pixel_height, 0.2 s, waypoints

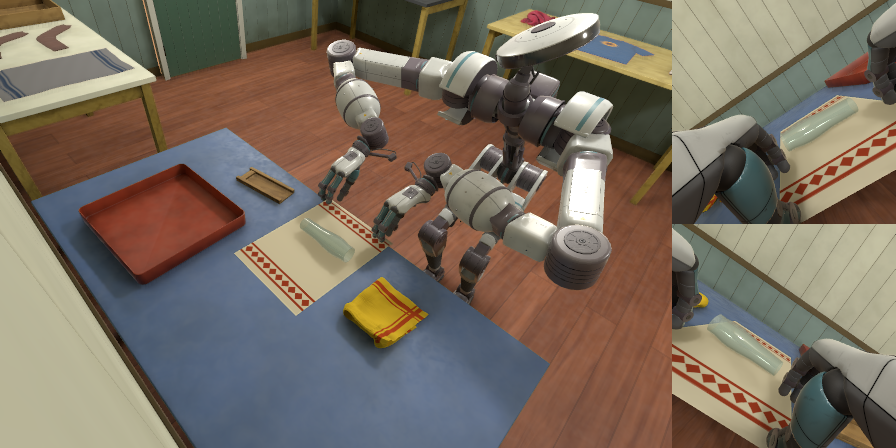R 58 840 982, -29 91 -29, -64 -41 -65, 47, tips 22 24 153, 29 91 155, 6 92 155. L 212 840 830, -30 91 -29, 64 42 64, 43, tips 22 -26 154, 30 -90 155, 5 -90 154. Base. Camera 877, 5 70 71, 100 -8 0

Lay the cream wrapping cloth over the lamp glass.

R332202012497500503497t500501500i500498500m500498500 L379236011497500503499t500500500m500500500 B500500500
